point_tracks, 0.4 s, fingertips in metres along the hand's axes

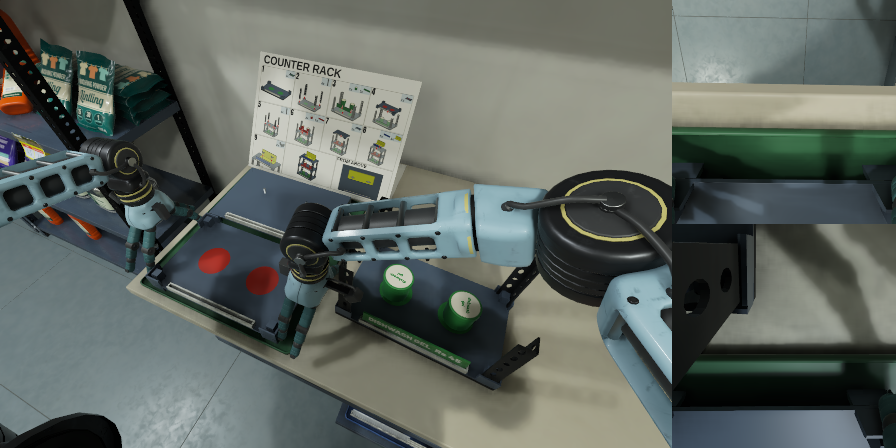R -51 155 592, -7 63 77, -40 69 -61, 112, tips 19 -92 115, 19 91 116, -19 70 130, -19 -83 121. L -364 38 690, 7 68 73, 40 -69 60, 112, tips 19 91 115, 19 -92 115, -19 -77 126, -19 77 126. Base. Head 12 49. Camera 1439, 0 -65 -76
0: (308.5, 272.2, 0.500)
1: (322.6, 276.9, 0.632)
2: (291.3, 335.8, 0.553)
3 thumb: (0.019, -0.092, 0.115)
4 index: (0.019, 0.091, 0.116)
5 middle: (-0.019, 0.070, 0.130)
6 ring: (-0.019, -0.083, 0.121)
10: (142.4, 200.8, 0.602)
11: (191.0, 219.9, 0.729)
12: (148.4, 263.2, 0.650)
13 thumb: (0.019, 0.091, 0.115)
14 index: (0.019, -0.092, 0.115)
15 middle: (-0.019, -0.077, 0.126)
16 ring: (-0.019, 0.077, 0.126)
base: (0.000, 0.000, 0.000)
head: (0.215, 0.854)

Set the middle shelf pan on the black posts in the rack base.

0: (304.3, 270.7, 0.501)
1: (318.9, 275.6, 0.634)
2: (287.3, 334.2, 0.554)
4 index: (0.019, 0.092, 0.115)
5 middle: (-0.019, 0.071, 0.130)
6 ring: (-0.019, -0.083, 0.123)
10: (145.9, 201.8, 0.600)
11: (194.2, 220.8, 0.728)
12: (152.0, 264.3, 0.648)
13 thumb: (0.019, 0.092, 0.115)
15 middle: (-0.019, -0.076, 0.127)
16 ring: (-0.019, 0.077, 0.125)
head: (0.213, 0.854)
